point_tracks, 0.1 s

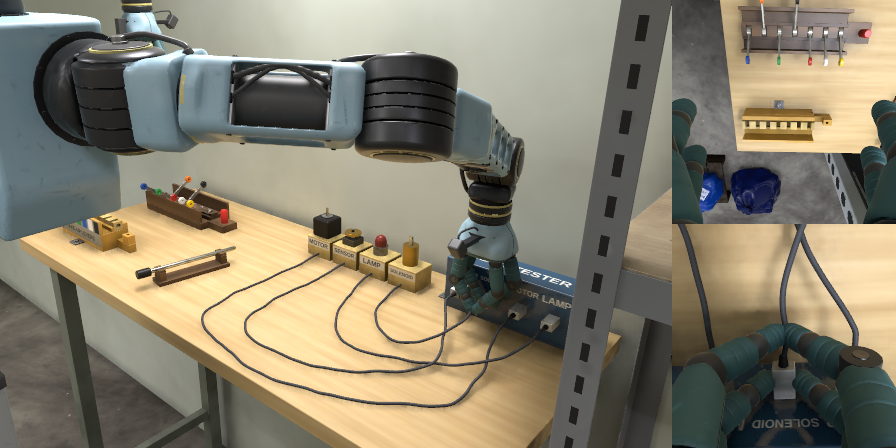R 218 116 918, 0 93 38, -73 -26 63, 0, tips 19 -5 130, 19 5 132, -19 13 130, -19 -13 130. L -399 -301 1270, 0 93 36, 75 24 -61, 112, tips 19 66 131, 19 -66 131, -19 -66 131, -19 66 131. Base. Camera 496, 0 -93 -37
0: (487.2, 226.0, 0.873)
1: (485.6, 301.9, 0.911)
2: (473.9, 297.4, 0.924)
3: (0.019, -0.005, 0.130)
4: (0.019, 0.005, 0.132)
5: (-0.019, 0.013, 0.130)
6: (-0.019, -0.013, 0.130)
10: (137.3, 17.9, 1.226)
11: (162.3, 81.7, 1.230)
12: (126.7, 75.7, 1.310)
13: (0.019, 0.066, 0.131)
14: (0.019, -0.066, 0.131)
15: (-0.019, -0.066, 0.131)
16: (-0.019, 0.066, 0.131)
base: (0.000, 0.000, 0.000)

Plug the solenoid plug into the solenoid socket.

0: (486.5, 226.7, 0.873)
1: (485.1, 302.6, 0.911)
2: (473.1, 298.0, 0.924)
3: (0.019, 0.021, 0.111)
4: (0.019, -0.034, 0.096)
5: (-0.019, -0.024, 0.101)
6: (-0.019, 0.024, 0.101)
10: (137.1, 17.8, 1.226)
11: (162.1, 81.6, 1.229)
12: (126.6, 75.6, 1.310)
